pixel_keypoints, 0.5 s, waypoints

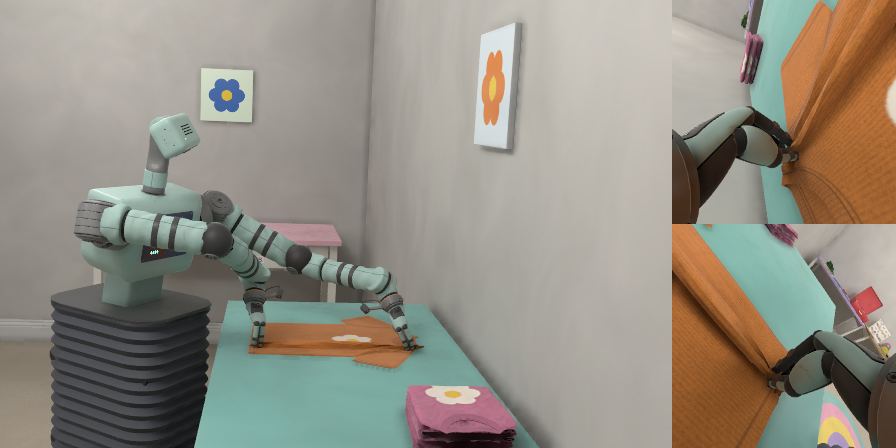R -218 335 2124, -7 99 13, 17 14 -98, 0, tips 13 27 105, 18 41 105, 3 40 106. L 204 347 2158, 38 91 17, -17 -11 98, 0, tips 13 -32 105, 18 -45 105, 3 -41 107. Base. Camera 656, 4 -99 -14

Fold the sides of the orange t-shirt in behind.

R424604500421665497422667501t505539478i496475484m502486491 L556614499571670500572673500t506461477i498522487m502516490 B500500500
